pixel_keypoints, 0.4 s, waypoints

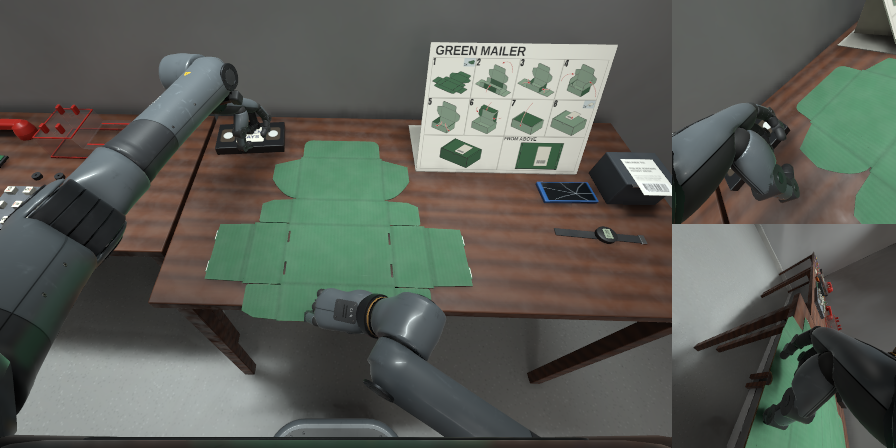R -2 170 639, 0 17 99, -99 -15 2, 50, tips 15 1 123, 28 90 125, 6 44 75, -13 40 67. L -191 -196 792, 15 72 67, -33 68 -66, 21, tips 17 -21 108, 26 -72 109, 6 -44 75, -13 -40 67. Base. Head 0 54. Camera 638, 0 -58 -81

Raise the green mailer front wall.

R496661494514650494480643495t504502501i501500500m500500500r500500500 L403303499415384497425369502t500501499i500500500m500500500r500500499 B500500500 E495500
